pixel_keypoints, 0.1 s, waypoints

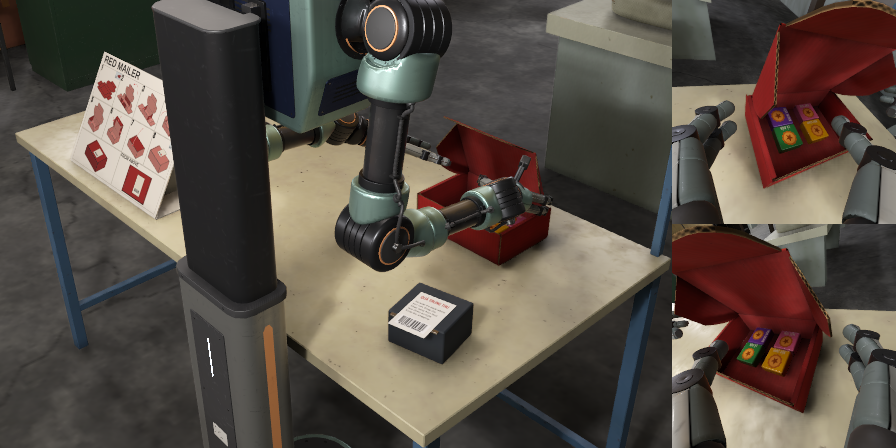R 366 -65 1776, 30 -10 95, 89 39 -24, 120, tips 0 -69 145, 12 68 146, -12 68 147. L 215 -152 1926, 90 26 35, 28 28 -92, 102, tips 0 60 146, 12 -59 147, -12 -59 147. Base. Camera 1048, -3 -85 -52

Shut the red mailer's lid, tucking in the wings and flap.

R673457488643437490712466490t500500500i500500499m500500500 L540368500597403500580382496t500500500i500500500m500500500 B500500500
